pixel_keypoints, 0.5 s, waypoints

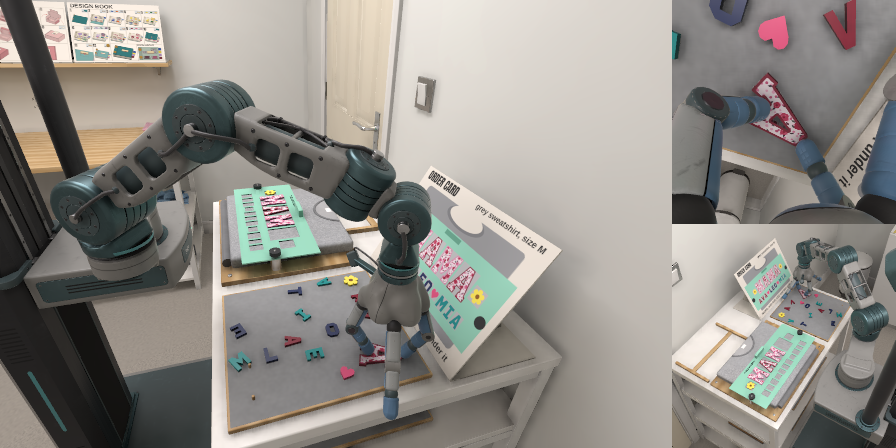R 88 213 600, -2 87 49, 100 7 -7, 41, tips 0 -30 158, 124 0 138, 0 30 158, -124 0 138. Base. Camera 507, 2 -87 -49

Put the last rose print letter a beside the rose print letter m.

R557602500539681499560684502t500511500i500500499m500490500r501500500 B500500500
